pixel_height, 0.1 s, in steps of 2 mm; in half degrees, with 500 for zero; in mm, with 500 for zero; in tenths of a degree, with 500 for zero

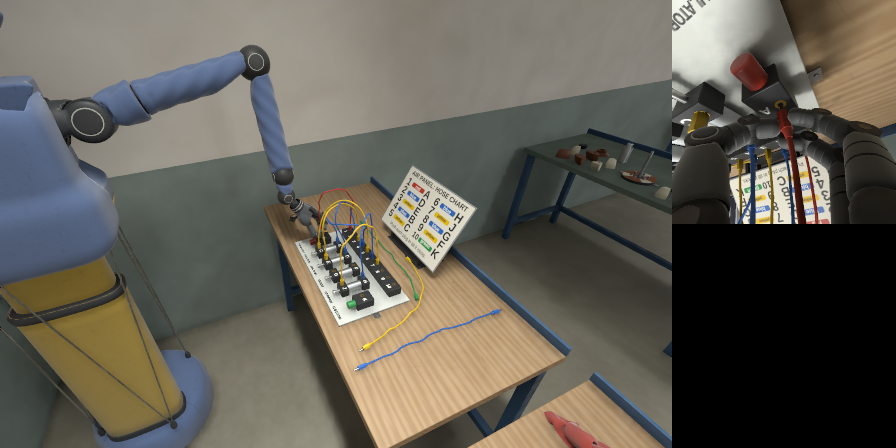R -81 925 1286, 57 81 14, 10 -23 97, 1, tips 0 -15 159, 15 14 161, -15 4 156. Base. Camera 1847, -1 57 82, 100 2 0

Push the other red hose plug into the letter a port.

R323230460500500500499t500504498i500493497m500503503 B500500500
